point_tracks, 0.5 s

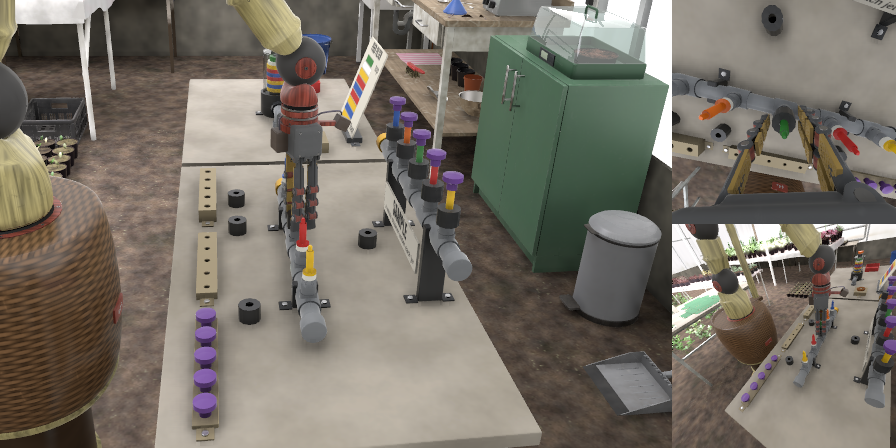R -71 -21 1317, -5 89 46, 43 43 -79, 46. Camera 697, 4 -89 -46
0: (297.5, 150.1, 1.262)
1: (288.9, 204.2, 1.343)
2: (303.0, 219.4, 1.291)

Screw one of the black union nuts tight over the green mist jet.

0: (297.6, 150.4, 1.262)
1: (279.1, 208.8, 1.325)
2: (313.4, 215.0, 1.309)
